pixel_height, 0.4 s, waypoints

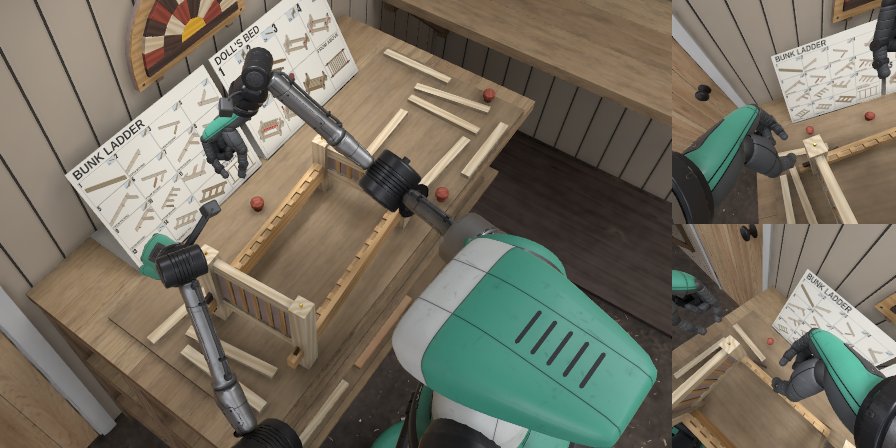R -205 975 810, 18 91 -38, -93 29 24, 12, tips 15 27 124, 15 63 125, 6 44 74, -10 40 66, -22 39 59. L -284 1031 645, 20 93 30, 87 -2 -49, 13, tips 15 -27 124, 15 -67 125, 7 -44 74, -10 -40 66, -21 -39 60. Base. Camera 1320, 0 82 58, 100 0 0

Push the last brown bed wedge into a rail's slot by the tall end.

R231194265474488508498t500503500i500501500m500500501r501500500l501500499 L184259290500500500499t500500500i500500500m500500499r500499500l500500500 B500500500
